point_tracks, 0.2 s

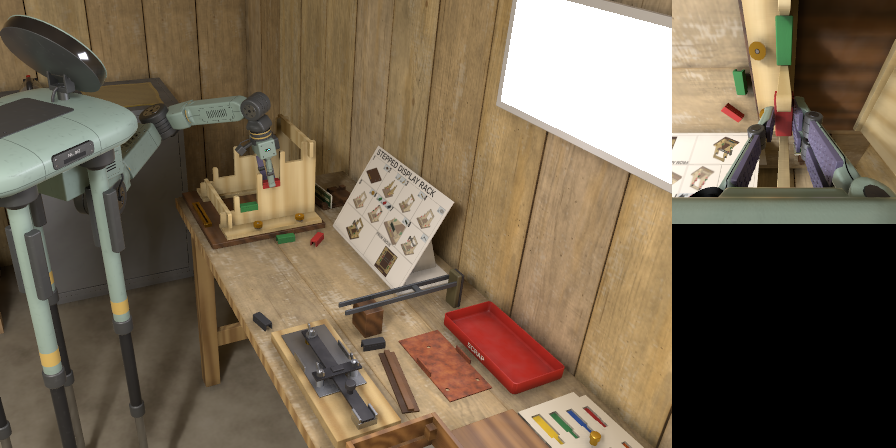R -207 -138 2065, 11 84 54, -42 -45 79, 21. Base. Camera 1051, 4 -88 -48
0: (262.0, 144.1, 2.000)
1: (270.9, 181.3, 2.049)
2: (266.4, 176.1, 2.081)
base: (0.000, 0.000, 0.000)

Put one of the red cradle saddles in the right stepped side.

0: (262.2, 147.7, 2.006)
1: (270.5, 184.3, 2.058)
2: (267.0, 180.1, 2.083)
